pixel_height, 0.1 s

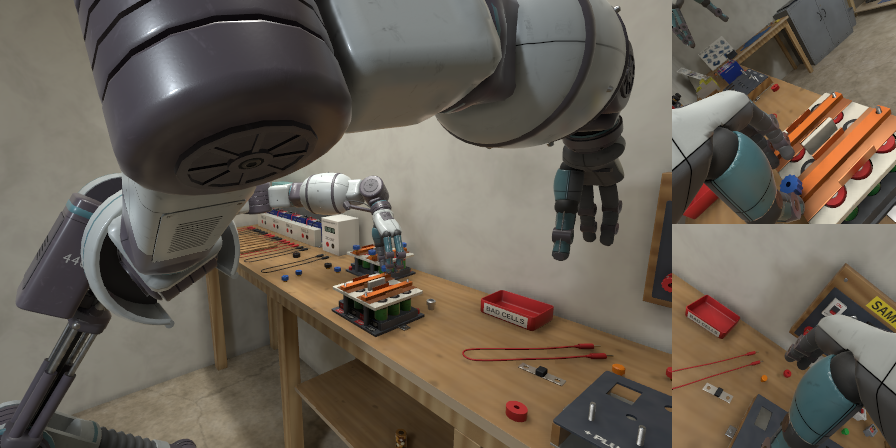R 376 152 552, 0 100 0, 78 0 62, 119, tips 21 -14 152, 30 130 154, 6 130 155. L 145 344 1028, 5 99 -16, -30 17 94, 43, tips 22 -23 154, 34 -86 155, 9 -86 154. Base. Camera 464, -1 20 98, 100 3 0

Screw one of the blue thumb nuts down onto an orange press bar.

R579240312m500500500 L389264122500488500515t499507499i499488500m500489500 B500500500
